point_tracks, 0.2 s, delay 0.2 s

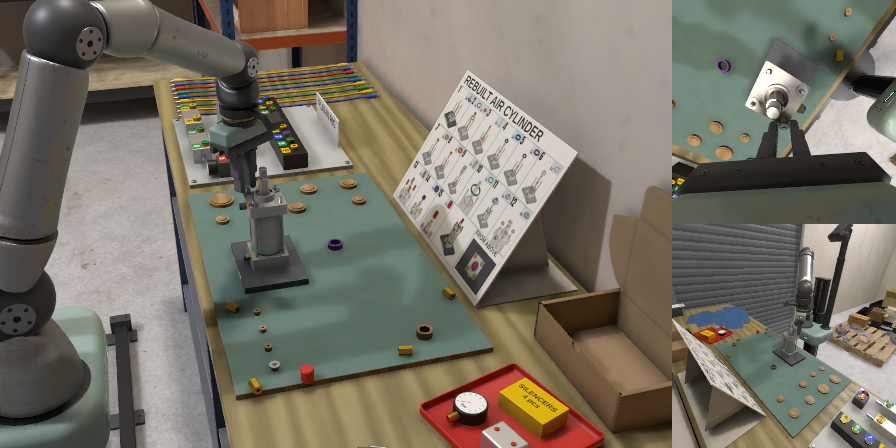R -165 -75 1426, 1 87 50, -63 39 -67, 17. Base. Camera 1667, -1 -87 -49
0: (239.4, 120.2, 1.367)
1: (251.1, 178.4, 1.438)
2: (236.7, 185.5, 1.414)
base: (0.000, 0.000, 0.000)

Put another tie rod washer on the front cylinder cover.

0: (239.7, 122.9, 1.369)
1: (250.8, 181.1, 1.440)
2: (237.5, 187.7, 1.417)
